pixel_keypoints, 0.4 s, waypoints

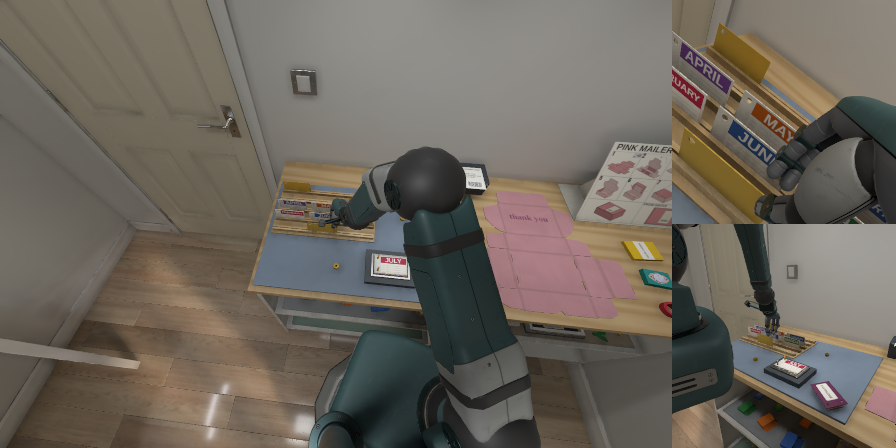R -9 -8 924, -23 54 81, -4 -84 54, 15, tips 15 32 124, 21 62 125, 4 62 126. Base. Head 26 57. Camera 875, 0 -54 -84

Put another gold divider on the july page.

R504472532497507531496498525t500500500m500500500 B500500500 E499500
